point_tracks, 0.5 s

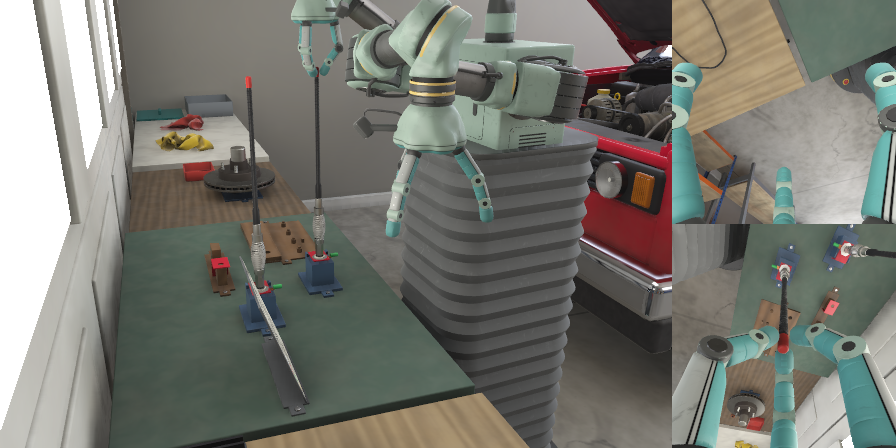R -40 -320 1208, 1 93 36, -99 5 -11, 13, tips 0 -14 147, 13 7 147, -13 7 147. L 126 -19 820, 1 93 35, -36 -33 87, 142, tips 0 82 147, 71 -41 147, -71 -41 147. Base. Camera 617, 0 -94 -35
0: (314.0, 5.6, 1.165)
1: (323.4, 67.5, 1.210)
2: (307.4, 67.9, 1.206)
3: (0.000, -0.014, 0.147)
4: (0.013, 0.007, 0.147)
5: (-0.013, 0.007, 0.147)
10: (429.4, 123.9, 0.777)
11: (398.7, 192.9, 0.890)
12: (456.4, 229.0, 0.749)
13: (0.000, 0.082, 0.147)
14: (0.071, -0.041, 0.147)
15: (-0.071, -0.041, 0.147)
base: (0.000, 0.000, 0.000)

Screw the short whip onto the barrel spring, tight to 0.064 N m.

0: (314.6, 5.5, 1.166)
1: (319.9, 67.8, 1.204)
2: (311.4, 67.4, 1.213)
3: (0.000, -0.001, 0.141)
4: (-0.003, -0.002, 0.139)
5: (0.003, -0.002, 0.139)
10: (429.3, 123.8, 0.777)
11: (398.6, 192.9, 0.890)
12: (456.3, 228.8, 0.749)
